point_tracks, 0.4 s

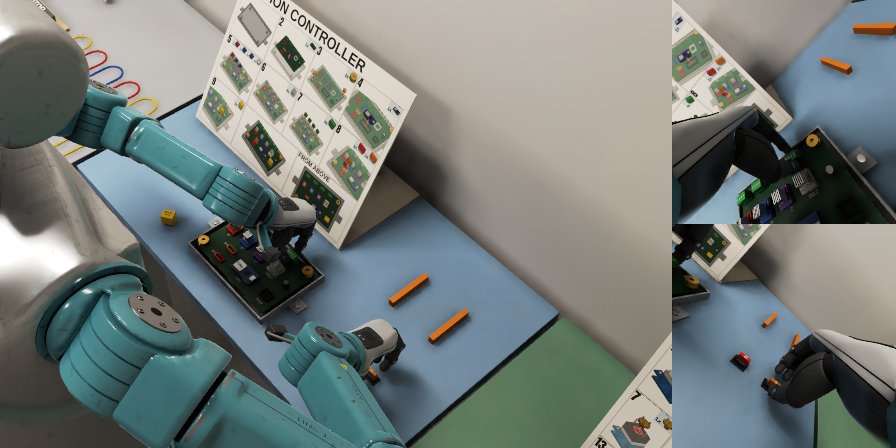R 52 210 1221, 5 58 82, 76 -56 34, 17, tips 15 30 124, 21 63 125, 4 62 125. L -71 44 1351, -7 64 76, -74 48 -48, 4, tips 15 -32 124, 17 -55 126, 7 -45 62. Base. Camera 1917, 1 -63 -78
0: (368.7, 326.8, 1.123)
1: (360.8, 373.1, 1.215)
2: (379.7, 357.5, 1.228)
3: (0.015, 0.030, 0.124)
4: (0.021, 0.063, 0.125)
5: (0.004, 0.062, 0.125)
10: (294.2, 201.6, 1.259)
11: (286.0, 253.8, 1.345)
12: (297.0, 246.7, 1.357)
13: (0.015, -0.032, 0.124)
14: (0.017, -0.055, 0.126)
15: (0.007, -0.045, 0.062)
base: (0.000, 0.000, 0.000)

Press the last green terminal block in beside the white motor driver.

0: (368.3, 329.7, 1.132)
1: (363.8, 373.4, 1.225)
2: (376.1, 363.2, 1.234)
3: (0.015, 0.036, 0.124)
4: (0.021, 0.055, 0.125)
5: (0.004, 0.055, 0.125)
10: (288.9, 188.0, 1.252)
11: (279.9, 242.2, 1.336)
12: (293.3, 233.6, 1.350)
13: (0.015, -0.029, 0.124)
14: (0.016, -0.060, 0.126)
15: (0.007, -0.045, 0.063)
